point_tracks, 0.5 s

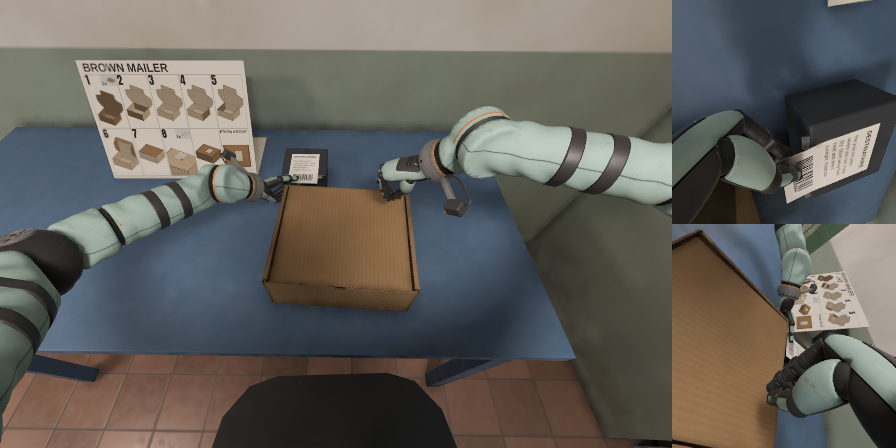R 106 -55 539, 2 44 90, -91 -37 19, 0, tips 12 35 104, 18 42 105, 3 41 105. L -107 -111 714, 79 -46 40, 4 -61 -79, 0, tips 13 -34 104, 17 -43 105, 4 -43 105. Base. Head -2 49. Camera 592, 0 -58 -81
0: (402.2, 153.9, 0.431)
1: (394.6, 196.5, 0.537)
2: (384.8, 192.9, 0.541)
3: (0.012, 0.035, 0.104)
4: (0.018, 0.042, 0.105)
5: (0.003, 0.041, 0.105)
10: (251.0, 199.7, 0.666)
11: (293.3, 176.8, 0.706)
12: (293.9, 182.5, 0.722)
13: (0.013, -0.034, 0.104)
14: (0.017, -0.043, 0.105)
15: (0.004, -0.043, 0.105)
base: (0.000, 0.000, 0.000)
head: (-0.029, 0.851)

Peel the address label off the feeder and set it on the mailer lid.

0: (402.0, 154.0, 0.431)
1: (394.6, 196.6, 0.537)
2: (384.6, 192.9, 0.541)
3: (0.013, 0.037, 0.103)
4: (0.018, 0.040, 0.105)
5: (0.003, 0.040, 0.104)
10: (249.2, 193.8, 0.651)
11: (292.9, 173.6, 0.699)
12: (293.4, 180.0, 0.713)
13: (0.015, -0.047, 0.099)
14: (0.017, -0.033, 0.102)
15: (0.004, -0.041, 0.103)
head: (-0.028, 0.849)
